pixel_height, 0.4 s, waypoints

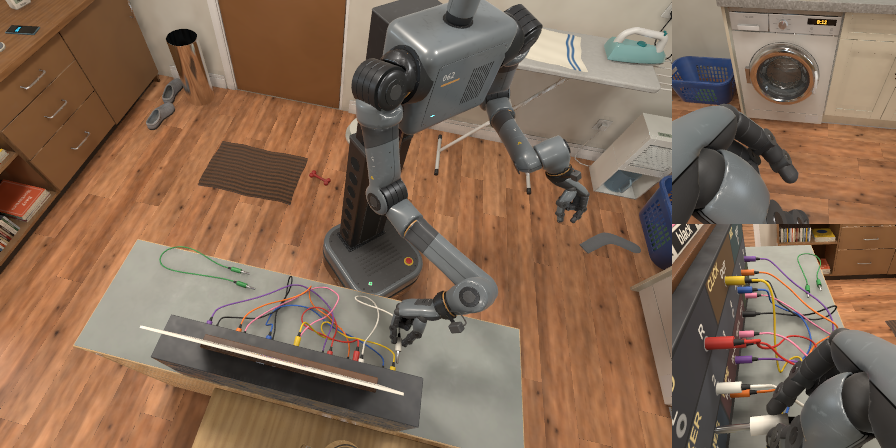R 201 898 225, -21 82 -53, -83 14 55, 0, tips 14 35 124, 24 57 126, 6 44 65, -14 43 58. L 727 869 579, -1 83 -56, -97 -14 -19, 12, tips 17 -27 123, 25 -66 125, 6 -44 75, -13 -40 67. Base. Camera 1076, 4 85 52, 100 -5 0

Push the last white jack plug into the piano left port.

R398345180498505501500t503509497i499490497m500500500r500500500 L565216207t500501500i500500500m500500499r500500500 B500500500
